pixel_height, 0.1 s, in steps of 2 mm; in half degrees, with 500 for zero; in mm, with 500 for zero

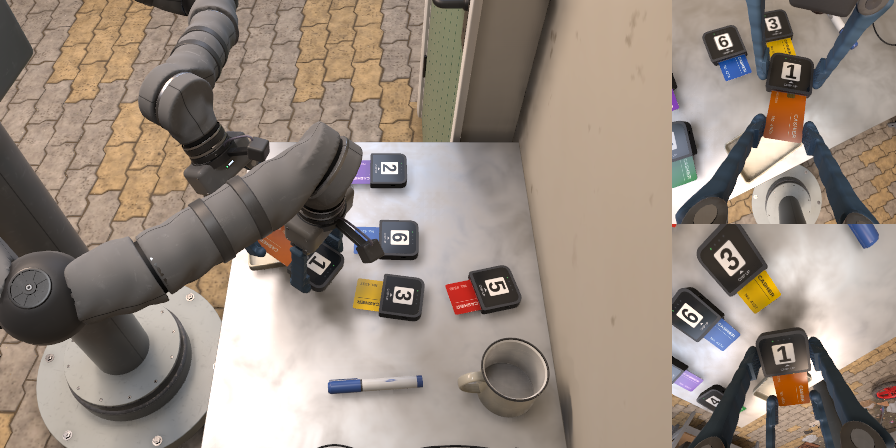R -69 814 498, -10 99 7, -58 0 -82, 68. L -146 807 551, 40 87 -29, -58 -1 -82, 53. Camera 1702, -4 82 57, 100 5 0

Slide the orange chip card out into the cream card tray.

R316261444500500500491 L254222449500500500495
